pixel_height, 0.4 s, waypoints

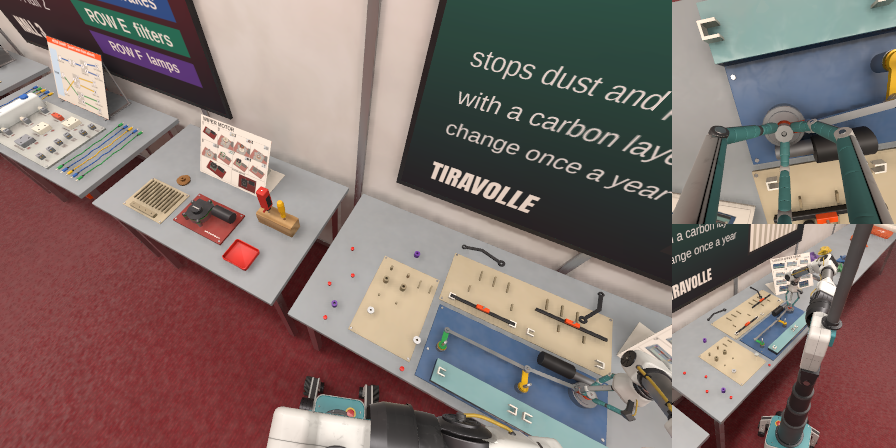R 820 1125 80, -1 100 0, -36 0 93, 20, tips 0 -16 198, 15 8 199, -14 10 199. Base. Camera 1179, -1 83 55, 100 1 0

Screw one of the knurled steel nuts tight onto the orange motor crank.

R590393054500623499485t500521492i471483486m527480487 B500500500
